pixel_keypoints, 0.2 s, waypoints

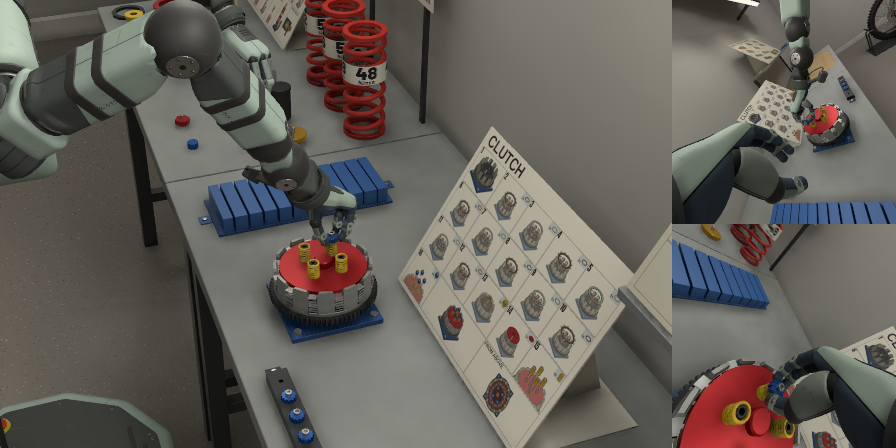R -8 20 1618, 0 83 56, 73 -39 56, 15, tips 13 27 103, 20 55 105, 4 54 105, -9 36 47. L -145 -214 1718, 5 94 34, -76 -19 63, 29, tips 13 -18 105, 20 -60 105, 5 -60 106, -8 -34 55. Base. Camera 1054, -1 -82 -57

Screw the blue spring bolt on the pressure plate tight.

R492420500488518504500516495t502513496i499493498m500493497r500500500 L407201500404306499422311501t500500500i500500500m500500500r500500499 B500500500
